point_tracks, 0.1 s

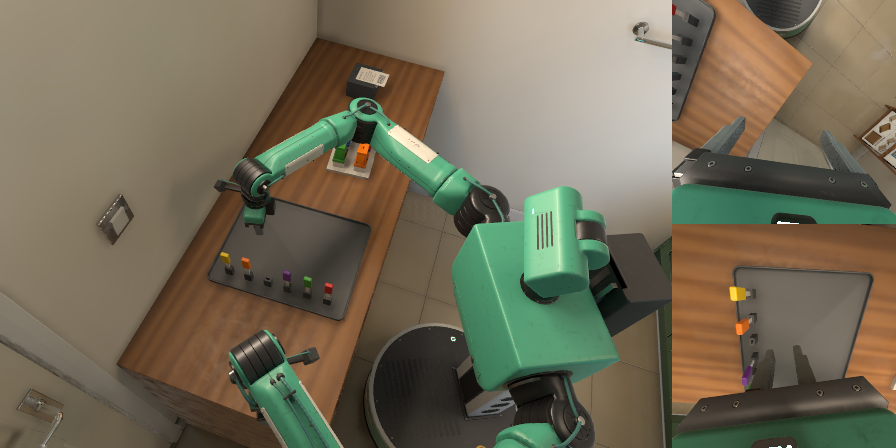R -204 4 1241, -5 54 84, 7 -84 54, 27. L -140 333 921, -6 55 84, 11 84 -54, 110. Base. Camera 2052, 6 -55 -84
0: (255.4, 198.5, 1.140)
1: (258.1, 231.8, 1.228)
2: (260.9, 217.2, 1.253)
10: (260.6, 371.9, 0.821)
11: (266.1, 422.9, 0.886)
12: (264.6, 356.3, 0.956)
base: (0.000, 0.000, 0.000)

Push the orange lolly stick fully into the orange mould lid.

0: (243.5, 214.5, 1.116)
1: (245.7, 247.1, 1.204)
2: (251.2, 232.2, 1.229)
10: (260.5, 372.1, 0.821)
11: (266.1, 423.0, 0.886)
12: (264.5, 356.3, 0.956)
